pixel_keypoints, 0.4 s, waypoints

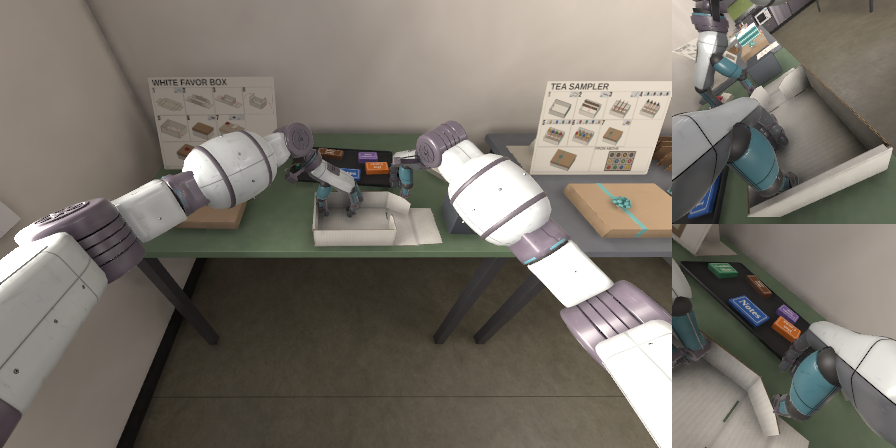R 198 -108 859, 0 69 73, -15 -72 68, 42, tips 21 27 153, 29 89 155, 6 90 154. L 6 -40 836, 0 68 73, -100 3 -3, 49, tips 22 -23 154, 30 -93 155, 6 -93 154. Base. Head 0 47. Camera 1384, 0 -68 -73

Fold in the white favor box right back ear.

R558413464555473470550455465t500500500i501499500m500499500 L501437513491484511510483511t502498499i500497501m500500500 B501500500
